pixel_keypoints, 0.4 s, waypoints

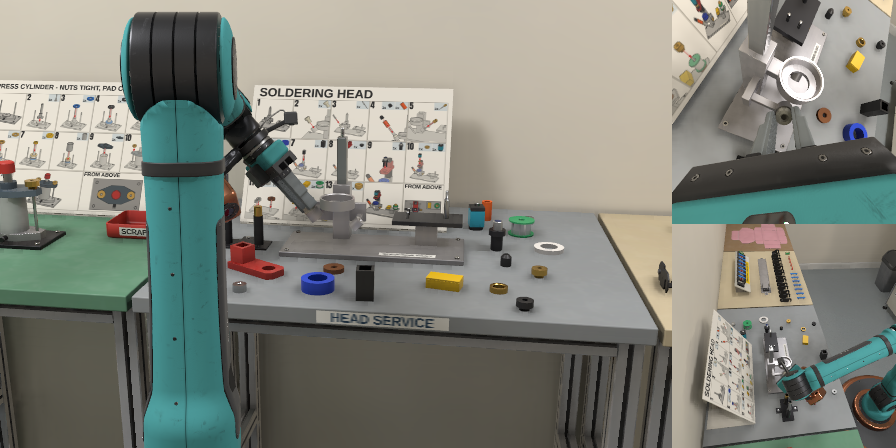R -55 -37 1460, 66 74 14, 37 -16 -91, 22. Camera 468, 0 -96 -28

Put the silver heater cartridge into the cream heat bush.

R422388499461466504471458495
